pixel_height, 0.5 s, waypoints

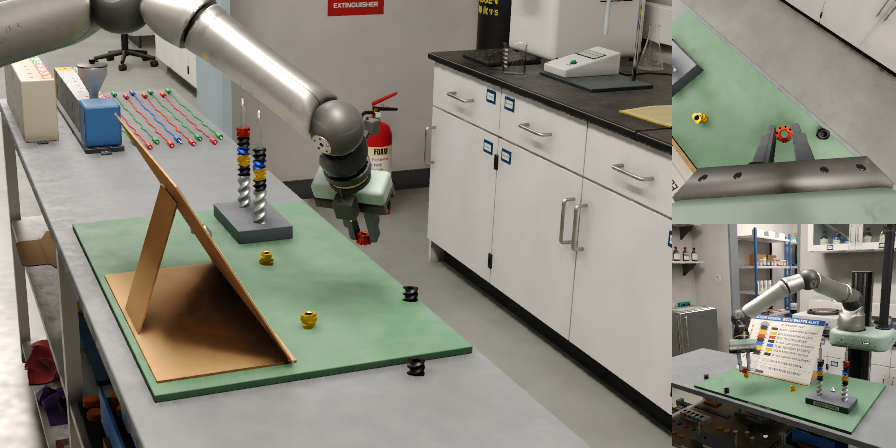R 51 549 1608, 20 85 49, 93 -1 -37, 22. Base. Camera 661, 0 32 95, 100 -1 0

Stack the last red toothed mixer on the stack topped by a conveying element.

R303145216500519501478 B500500500
